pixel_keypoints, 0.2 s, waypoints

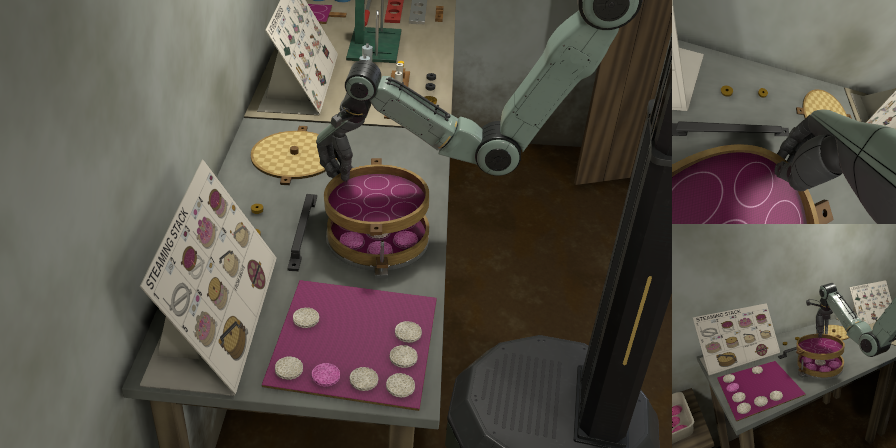R 19 -118 1969, 25 89 39, -69 -12 71, 2, tips 21 54 147, 27 75 149, 5 74 149, -15 68 143. Base. Camera 1214, 0 -80 -60

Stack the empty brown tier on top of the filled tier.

R494361503509431504505430501t501527486i499484495m501489495r500500500 B500500500
